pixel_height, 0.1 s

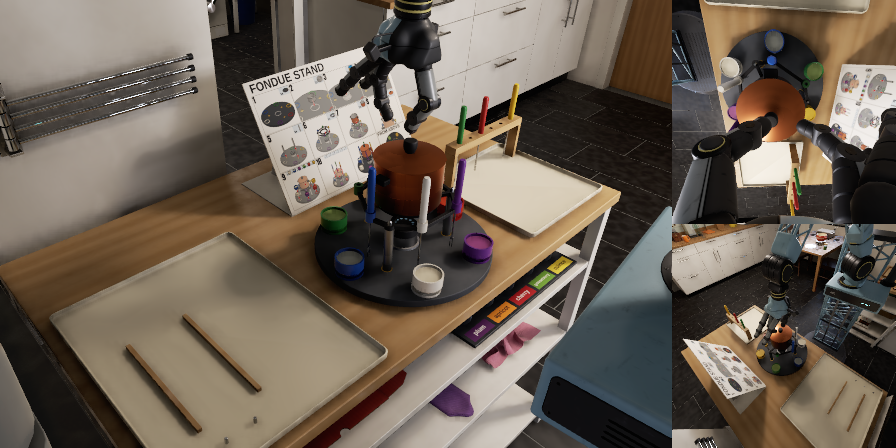R 115 434 962, -4 100 4, -66 -6 75, 34, tips 0 -29 176, 30 123 158, 0 28 178, -30 121 160. Camera 727, 0 57 82, 100 0 0

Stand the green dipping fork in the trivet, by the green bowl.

R414101297500500500501t500499500i500501499m500500500r500503497
